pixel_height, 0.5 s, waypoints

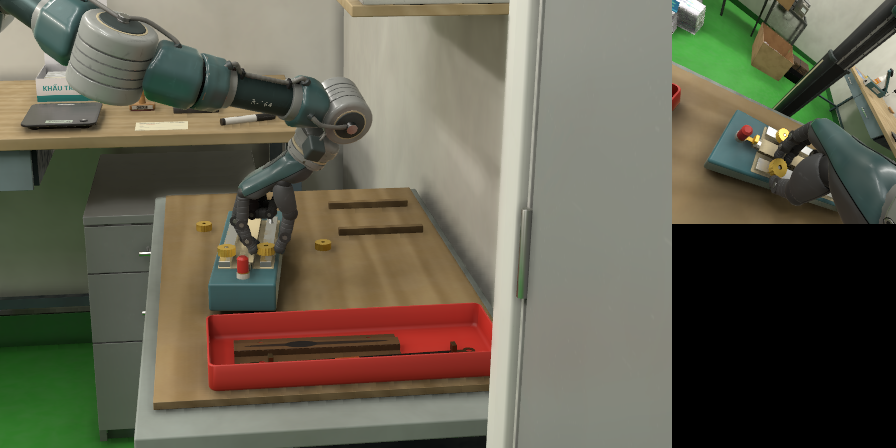R -98 540 1496, 0 100 2, -99 -1 17, 22, tips 16 28 125, 24 63 126, 6 65 126, -10 41 66, -21 39 60. Base. Camera 623, 0 32 95, 100 0 0

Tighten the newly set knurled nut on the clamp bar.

R265243082499482500482t500509498i499491499m500494499r500500498l500500498 B500500500
